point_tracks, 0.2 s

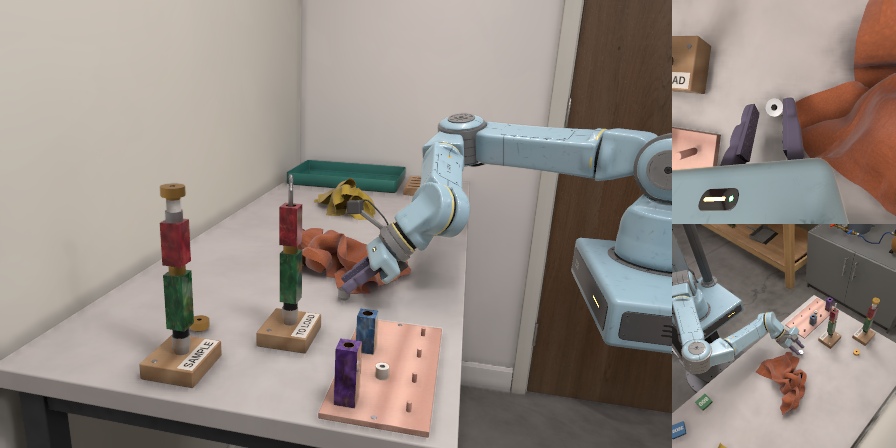R 23 94 960, -78 61 16, -2 -28 96, 30. Base. Camera 399, 3 -96 -29
0: (403.6, 235.4, 0.941)
1: (348.9, 282.6, 0.937)
2: (347.7, 271.9, 0.984)
base: (0.000, 0.000, 0.000)

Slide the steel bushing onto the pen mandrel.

0: (400.2, 241.3, 0.942)
1: (345.6, 288.5, 0.937)
2: (344.5, 277.5, 0.985)
